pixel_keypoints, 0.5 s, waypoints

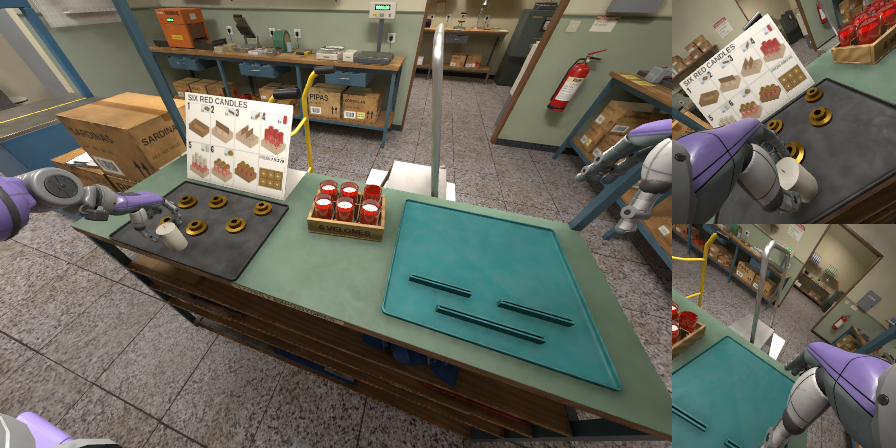R 380 -37 318, 0 70 72, 33 -68 66, 96, tips 15 -12 123, 21 106 124, 4 106 125, -13 107 122. L -447 12 591, 0 70 72, -32 68 -66, 49, tips 15 -15 124, 24 -78 126, 6 -78 125, -10 -40 66. Base. Camera 509, 0 -70 -72

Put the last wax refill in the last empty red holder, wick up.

R861324500t500500500 L301451500323514513337496488t500495500i500508500m500507500r500500499 B500500500
